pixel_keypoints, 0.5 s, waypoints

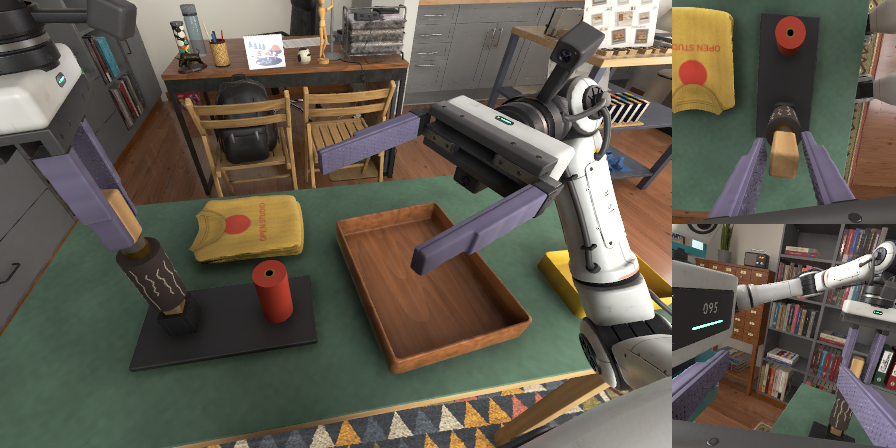R 31 -21 257, -86 40 -32, -51 -62 60, 128. L -246 -1 345, 0 73 69, 37 64 -68, 42. Base. Head -22 43. Camera 471, 0 -73 -69

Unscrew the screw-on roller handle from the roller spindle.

R635393500 L216347502255521511311476492 B500500500
